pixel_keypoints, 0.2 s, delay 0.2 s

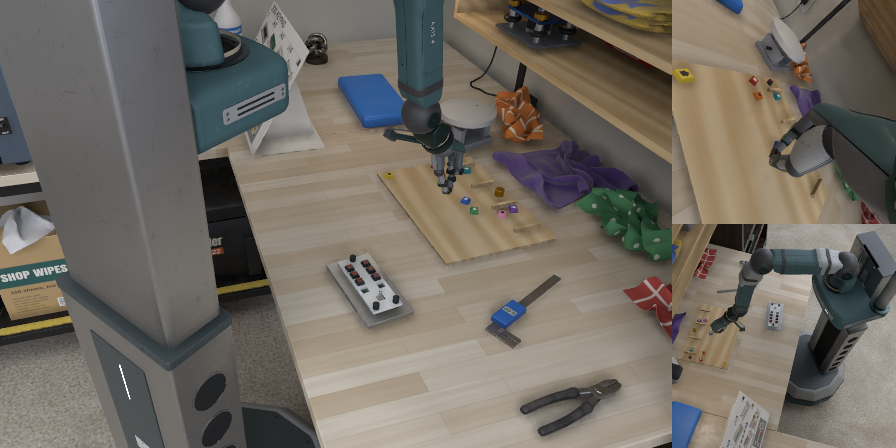R 247 -84 1297, 10 86 50, 67 -43 60, 0, tips 15 35 124, 17 57 125, 7 44 63. Base. Camera 761, 2 -81 -59

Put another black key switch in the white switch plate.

R590398440590480443594476440t502511497i501489496m500501500 B500500500
